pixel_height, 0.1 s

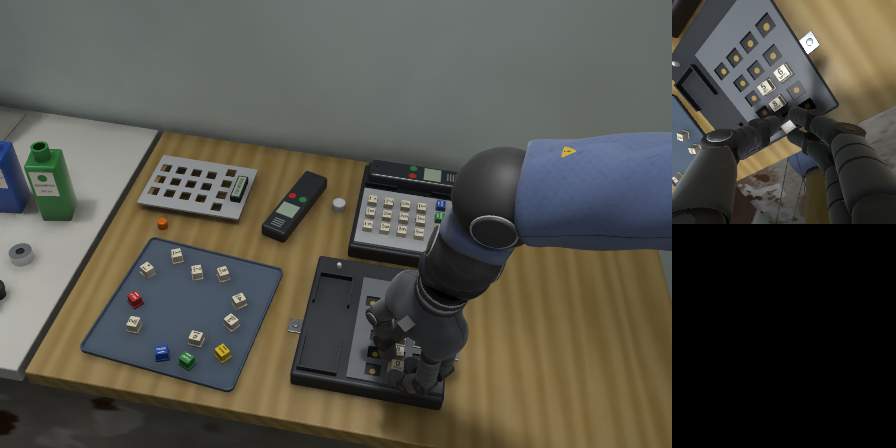R 125 738 482, -13 98 16, 63 20 -75, 8, tips 0 -15 177, 15 15 178, -15 15 178. Base. Camera 806, 4 71 70, 100 -6 0

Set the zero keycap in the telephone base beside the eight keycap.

R396359067502502502492t500503499i500497499m500497499 B500500500
